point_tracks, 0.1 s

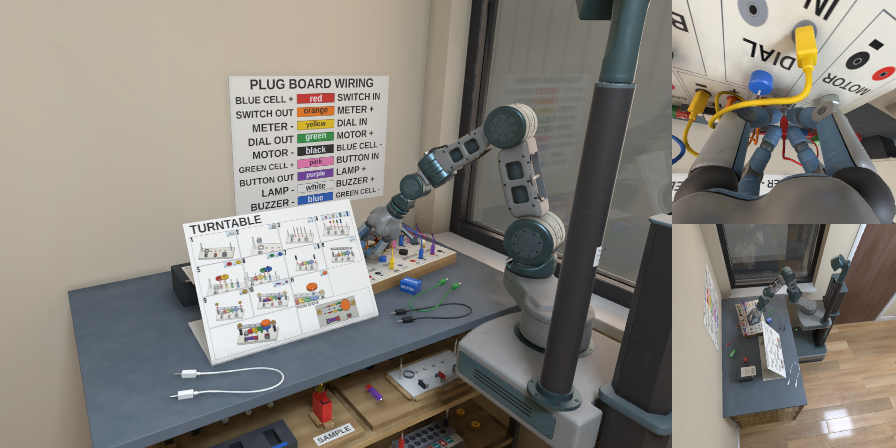R 83 75 1430, -50 68 53, -84 -26 -47, 17, tips 0 -18 157, 18 0 157, 0 18 157, -17 0 157. Base. Camera 610, 2 -94 -33
0: (385.8, 220.7, 1.366)
1: (368.1, 249.9, 1.439)
2: (357.9, 246.9, 1.421)
3: (0.000, -0.018, 0.157)
4: (0.018, 0.000, 0.157)
5: (0.000, 0.018, 0.157)
6: (-0.017, 0.000, 0.157)
base: (0.000, 0.000, 0.000)

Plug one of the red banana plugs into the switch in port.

0: (385.6, 221.0, 1.366)
1: (365.9, 249.7, 1.435)
2: (359.8, 247.9, 1.424)
5: (0.000, 0.004, 0.149)
6: (-0.001, 0.000, 0.149)
